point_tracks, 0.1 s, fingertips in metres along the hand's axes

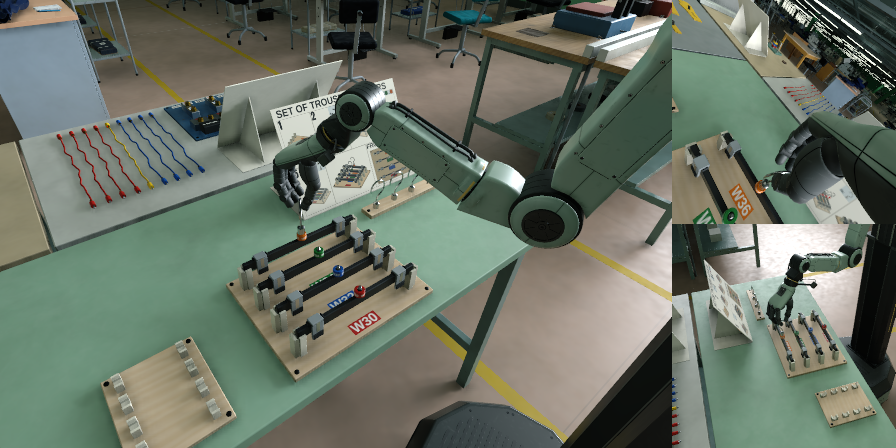R -81 -49 875, -2 78 62, -88 -32 36, 14, tips 19 39 148, 27 73 150, 5 73 150, -16 73 145. Base. Camera 709, 2 -77 -63
0: (295.0, 149.5, 0.801)
1: (303.9, 202.2, 0.869)
2: (290.3, 197.5, 0.882)
3 thumb: (0.019, 0.039, 0.148)
4 index: (0.027, 0.073, 0.150)
5 middle: (0.005, 0.073, 0.150)
6 ring: (-0.016, 0.073, 0.145)
base: (0.000, 0.000, 0.000)

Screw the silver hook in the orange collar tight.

0: (294.6, 149.8, 0.800)
1: (301.8, 203.2, 0.867)
2: (291.4, 196.5, 0.885)
3 thumb: (0.020, 0.040, 0.149)
5 middle: (0.005, 0.072, 0.150)
6 ring: (-0.016, 0.074, 0.145)
